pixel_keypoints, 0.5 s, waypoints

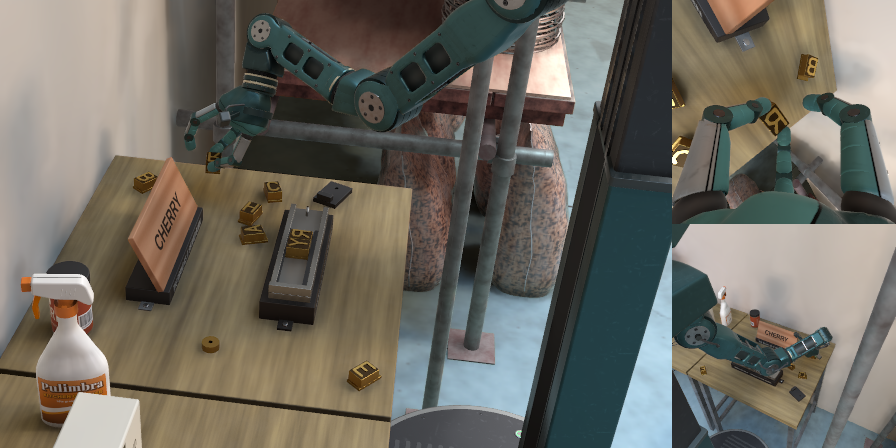R -228 -127 1896, -62 62 47, -41 -77 48, 43, tips 0 -27 153, 30 17 153, -24 14 153. Camera 1791, 6 -83 -56

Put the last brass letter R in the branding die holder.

R436326453399400466401371467t500514495i500500500m518490492
